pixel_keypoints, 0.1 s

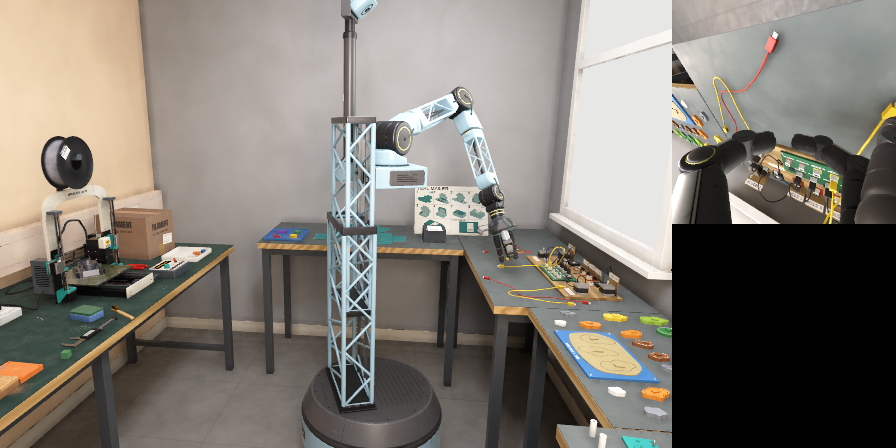R 733 137 1929, 20 94 -28, 30 21 93, 18, tips 0 -22 158, 30 124 157, 0 19 160, -30 124 157. Base. Camera 635, 0 -98 -21

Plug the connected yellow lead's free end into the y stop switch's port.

R664511501673550501672552501t500500500i500501500m500500500r500500499 B500500500
